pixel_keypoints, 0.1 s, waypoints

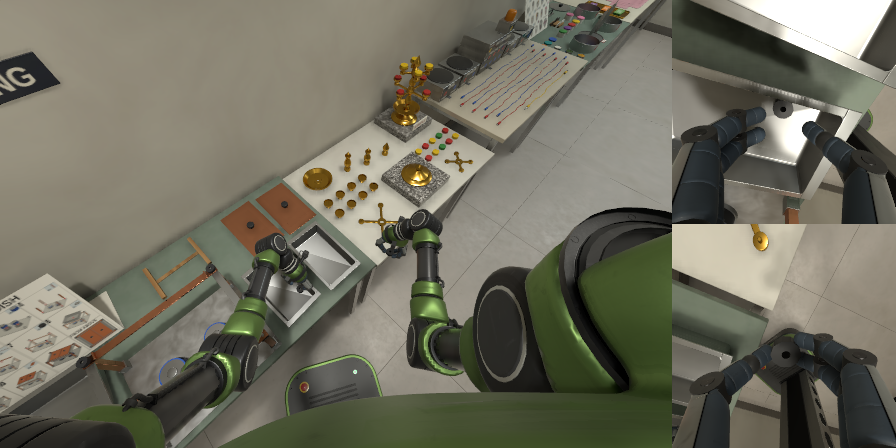R 201 103 991, 0 53 85, 95 26 -17, 20, tips 0 -19 145, 12 18 146, -12 18 146. L -138 221 981, 0 53 85, 85 44 -28, 37, tips 0 28 145, 12 -27 147, -12 -26 146. Base. Camera 1026, 0 -53 -85

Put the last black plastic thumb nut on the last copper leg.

R558516499549538498555541501t500512496i500488496m500489496 L459574532468596530458586527t500499499i500500500m500500500 B500501500
